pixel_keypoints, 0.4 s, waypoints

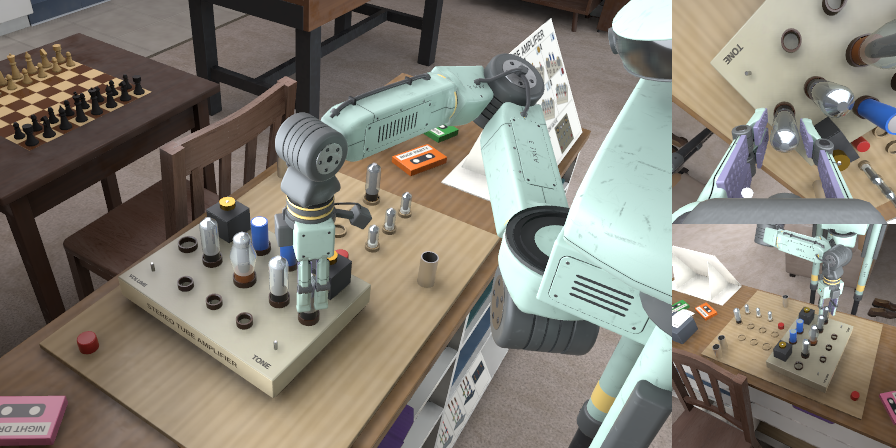R -40 95 923, -4 78 62, -23 -62 75, 39. Base. Camera 785, 4 -78 -62

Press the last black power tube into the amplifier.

R475434452478557454470517457 B500500500
